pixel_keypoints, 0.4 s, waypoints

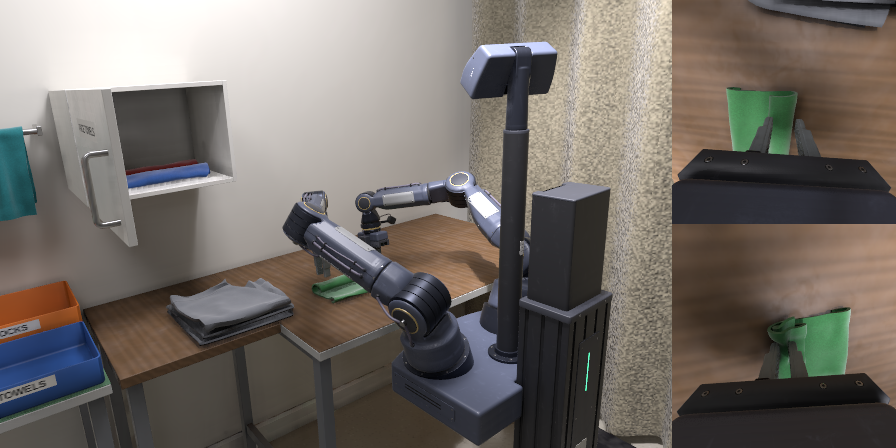R 140 144 1754, 16 98 12, 56 1 -83, 13. L -40 150 1619, 11 97 21, -58 -11 81, 31. Base. Camera 665, -6 -96 -28

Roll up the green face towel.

R535511500538562498542563503 L481529511482582508491586508 B500500500
